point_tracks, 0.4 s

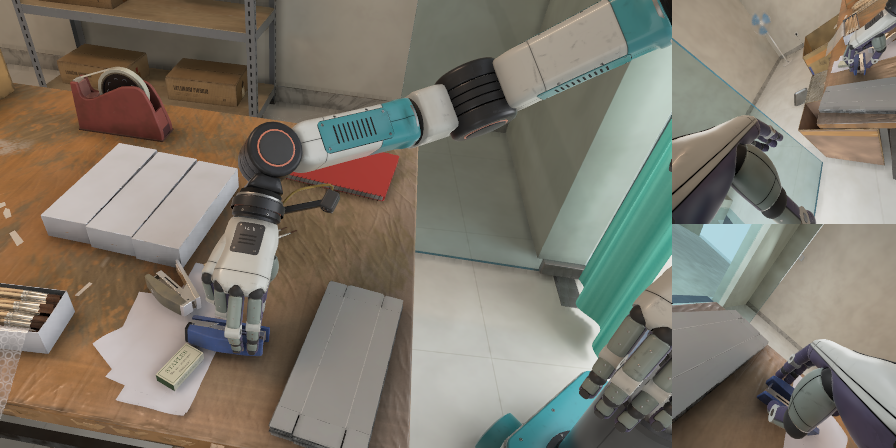R -106 131 607, -12 90 41, -12 40 -91, 32, tips 16 26 121, 25 72 123, 7 74 124, -8 29 65, -17 31 57. L 265 125 441, -8 77 64, 80 -33 50, 93, tips 15 10 122, 21 -103 119, 4 -105 123, -13 -106 119, -28 -101 98. Camera 525, 8 -77 -64
0: (254.7, 242.9, 0.557)
1: (254.8, 316.7, 0.630)
2: (243.2, 341.7, 0.583)
3: (0.016, 0.026, 0.121)
4: (0.025, 0.072, 0.123)
5: (0.007, 0.074, 0.124)
6: (-0.008, 0.029, 0.065)
7: (-0.017, 0.031, 0.057)
10: (702.5, 267.6, 0.365)
11: (657.9, 333.7, 0.470)
12: (594.9, 393.6, 0.413)
13: (0.015, 0.010, 0.122)
14: (0.021, -0.103, 0.119)
15: (0.004, -0.105, 0.123)
16: (-0.013, -0.106, 0.119)
17: (-0.028, -0.101, 0.098)

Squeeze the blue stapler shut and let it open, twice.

0: (246.8, 257.6, 0.537)
1: (254.5, 315.3, 0.631)
2: (240.1, 352.8, 0.579)
3: (0.015, 0.018, 0.120)
4: (0.023, 0.079, 0.122)
5: (0.007, 0.082, 0.122)
6: (-0.008, 0.029, 0.069)
7: (-0.017, 0.031, 0.060)
10: (702.7, 267.8, 0.365)
11: (657.9, 333.9, 0.470)
12: (595.0, 393.8, 0.413)
